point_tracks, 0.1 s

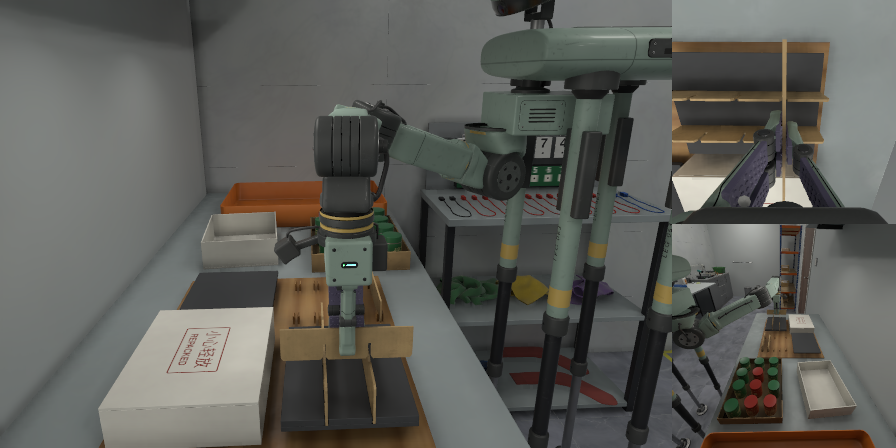R 14 147 612, 1 95 31, 5 30 -95, 2. Base. Camera 440, -1 -95 -30
0: (345.8, 250.7, 0.575)
1: (345.3, 334.4, 0.622)
2: (346.6, 343.7, 0.601)
base: (0.000, 0.000, 0.000)

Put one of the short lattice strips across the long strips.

0: (346.3, 258.9, 0.580)
1: (345.4, 342.4, 0.624)
2: (346.5, 350.8, 0.605)
